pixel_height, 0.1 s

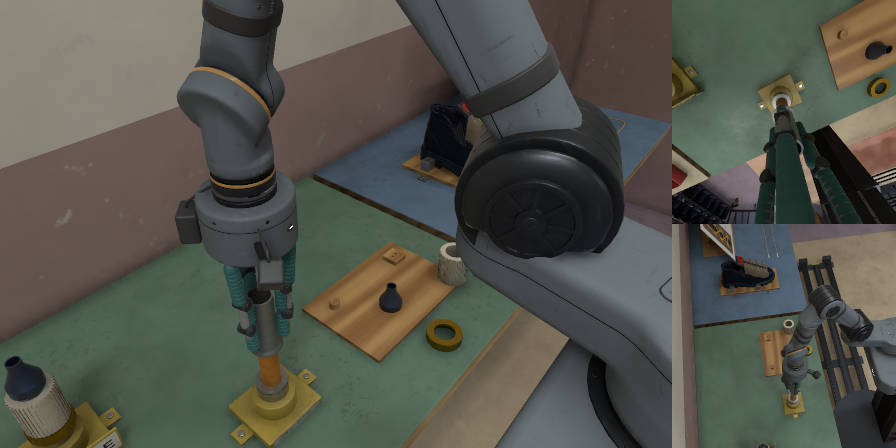R -100 454 419, -2 100 1, 45 0 89, 32. Camera 620, -1 58 81, 100 2 0

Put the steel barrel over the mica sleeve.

R265337145500500500492
